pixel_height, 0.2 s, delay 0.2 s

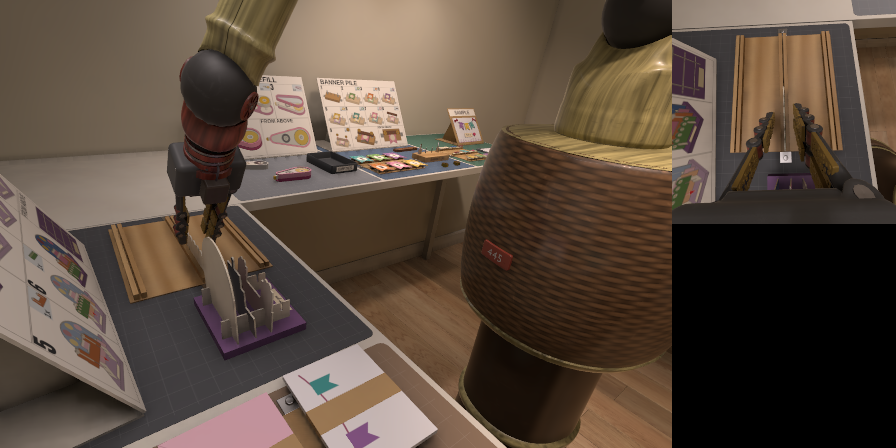R -210 287 556, -30 86 40, 82 1 58, 30. Camera 356, 3 42 91, 100 -8 0

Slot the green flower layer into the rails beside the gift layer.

R196246039501501499484
